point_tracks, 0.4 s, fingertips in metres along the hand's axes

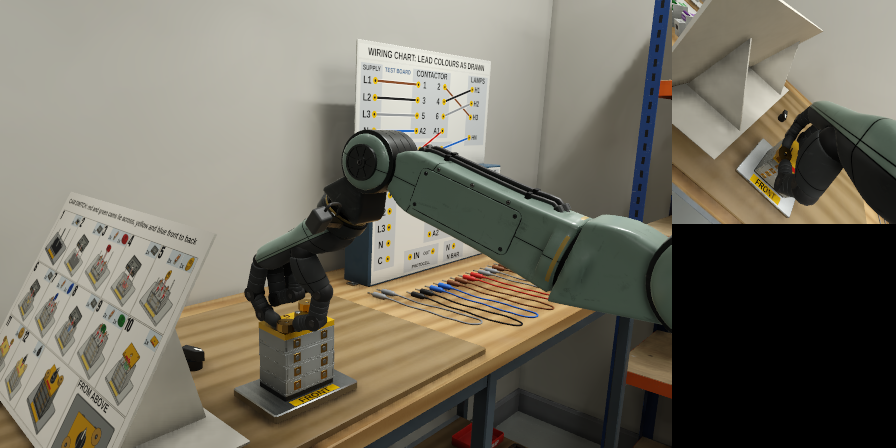R -65 139 727, -3 98 19, -80 -14 59, 9, tips 17 36 129, 25 74 132, 8 54 76, -14 51 68. Base. Camera 399, 2 -98 -19
0: (287.0, 239.6, 0.704)
1: (294.3, 330.4, 0.719)
2: (278.3, 325.0, 0.735)
3 thumb: (0.017, 0.036, 0.129)
4 index: (0.025, 0.074, 0.132)
5 middle: (0.008, 0.054, 0.076)
6 ring: (-0.014, 0.051, 0.068)
base: (0.000, 0.000, 0.000)

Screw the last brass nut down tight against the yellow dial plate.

0: (286.7, 240.0, 0.705)
1: (295.9, 331.1, 0.718)
2: (277.0, 324.8, 0.738)
3 thumb: (0.017, 0.031, 0.129)
4 index: (0.025, 0.080, 0.131)
5 middle: (0.008, 0.053, 0.076)
6 ring: (-0.013, 0.051, 0.068)
